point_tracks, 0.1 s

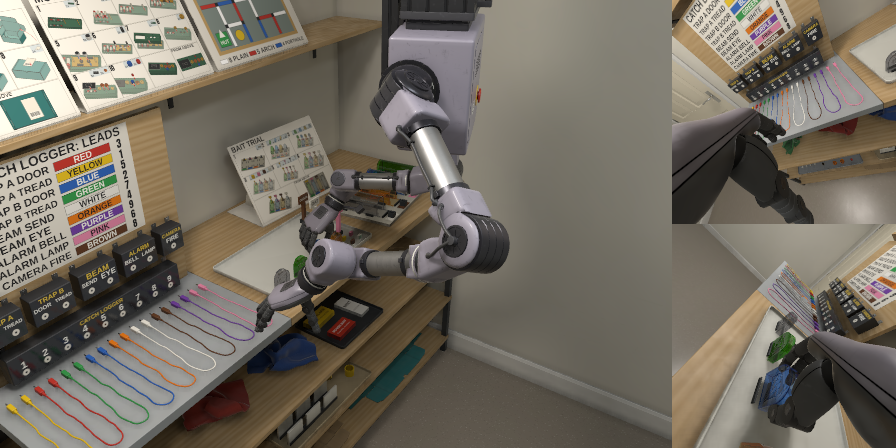R -56 74 1944, -12 81 57, -73 32 -61, 40, tips 13 18 124, 24 81 126, 5 66 124, -13 68 122, -33 69 109. L -100 221 1370, 2 87 49, 96 12 -25, 96, tips 15 12 123, 26 -105 124, 5 -106 125, -16 -106 122, -40 -102 103. Base. Camera 1060, -2 -87 -49
0: (321.1, 215.1, 1.876)
1: (324.2, 243.3, 1.963)
2: (309.9, 249.8, 1.926)
3: (0.013, 0.018, 0.124)
4: (0.024, 0.081, 0.126)
5: (0.005, 0.066, 0.124)
6: (-0.013, 0.068, 0.122)
7: (-0.033, 0.069, 0.109)
10: (286.5, 278.0, 1.312)
11: (314.7, 327.1, 1.355)
12: (265.3, 318.9, 1.384)
13: (0.015, 0.012, 0.123)
14: (0.026, -0.105, 0.124)
15: (0.005, -0.106, 0.125)
16: (-0.016, -0.106, 0.122)
17: (-0.040, -0.102, 0.103)
base: (0.000, 0.000, 0.000)

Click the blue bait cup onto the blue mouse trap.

0: (321.3, 201.4, 1.860)
1: (322.9, 231.2, 1.942)
2: (311.8, 235.7, 1.915)
3: (0.017, 0.041, 0.119)
4: (0.021, 0.059, 0.122)
6: (-0.013, 0.067, 0.122)
7: (-0.032, 0.069, 0.109)
